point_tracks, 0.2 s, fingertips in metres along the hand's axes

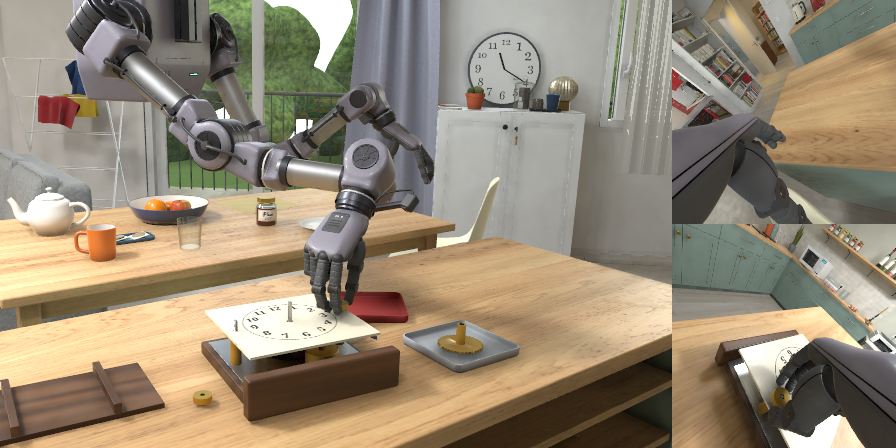R 8 119 1034, -2 97 23, -53 19 -82, 28, tips 15 25 124, 22 68 125, 5 69 125, -11 40 66, -27 38 60. L 173 -118 1698, -2 97 23, -95 -9 29, 96, tips 15 12 123, 26 -105 124, 5 -106 125, -16 -106 122, -40 -102 103. Base. Camera 1301, 2 -97 -23
0: (341.7, 224.3, 1.006)
1: (348.3, 295.7, 1.054)
2: (331.7, 304.5, 1.014)
3 thumb: (0.015, 0.025, 0.124)
4 index: (0.022, 0.068, 0.125)
5 middle: (0.005, 0.069, 0.125)
6 ring: (-0.011, 0.040, 0.066)
7 little: (-0.027, 0.038, 0.060)
10: (405.7, 128.5, 1.670)
11: (381.2, 174.6, 1.715)
12: (426.3, 177.8, 1.681)
13 thumb: (0.015, 0.012, 0.123)
14 index: (0.026, -0.105, 0.124)
15 middle: (0.005, -0.106, 0.125)
16 ring: (-0.016, -0.106, 0.122)
17 little: (-0.040, -0.102, 0.103)
base: (0.000, 0.000, 0.000)

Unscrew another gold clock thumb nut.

0: (341.6, 224.5, 1.007)
1: (347.8, 295.8, 1.055)
2: (331.1, 304.7, 1.015)
5 middle: (0.005, 0.069, 0.124)
10: (405.3, 128.7, 1.671)
11: (380.7, 174.7, 1.716)
12: (425.8, 178.0, 1.682)
